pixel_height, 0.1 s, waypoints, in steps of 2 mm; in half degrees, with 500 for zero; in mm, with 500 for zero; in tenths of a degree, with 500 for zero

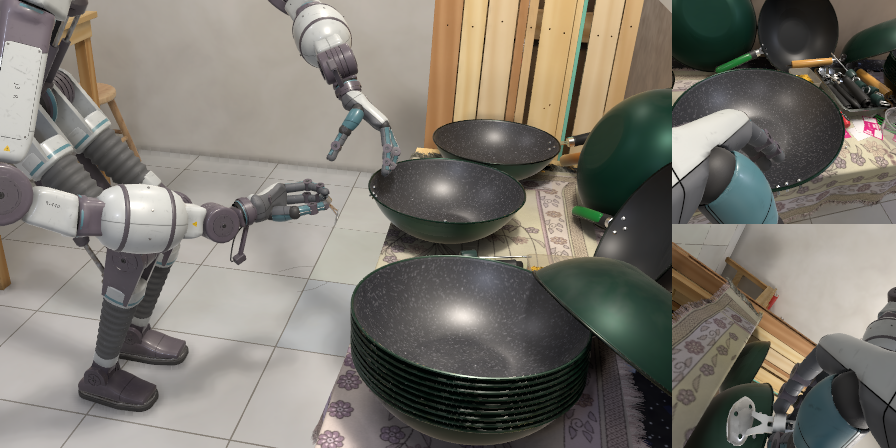R -23 723 1512, 100 -8 -5, 5 -8 100, 17, tips 21 36 153, 30 77 155, 5 71 154. L 67 648 1578, -25 80 -54, -97 -18 18, 110, tips 21 8 153, 29 -123 155, 6 -123 155. Base. Camera 1347, 1 46 89, 100 -2 0

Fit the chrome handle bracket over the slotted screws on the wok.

R323197311499501474485t502515496i499488496m501498499 L359160349500500499499t500499500i500500500m500500500 B500500500
